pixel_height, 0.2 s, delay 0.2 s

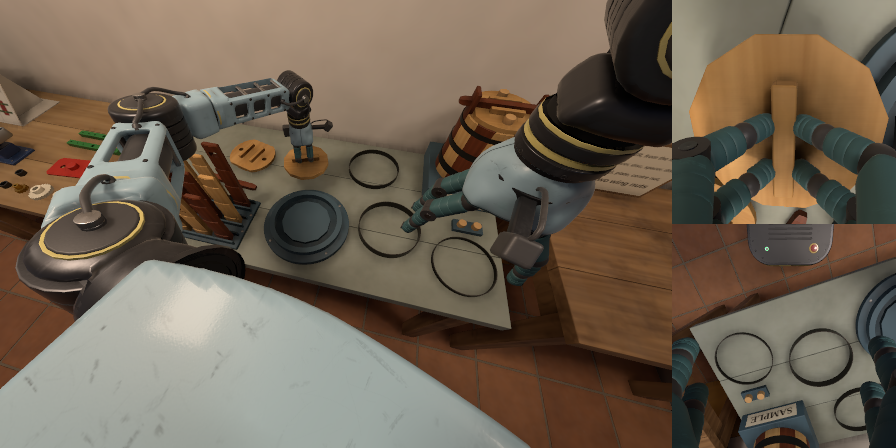R 161 248 128, 0 100 0, -85 0 52, 112, tips 19 -66 131, 19 66 131, -19 66 131, -19 -66 131. L -101 518 566, -1 100 8, 11 8 -99, 9, tips 19 12 129, 19 -13 130, -19 -13 130, -19 12 130. Base. Head 32 59. Camera 628, 0 86 51, 100 0 0

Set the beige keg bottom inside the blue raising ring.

R463231377499500500500 L305156104499500500491t500471481i500544460m500544460r500456461 B490493511
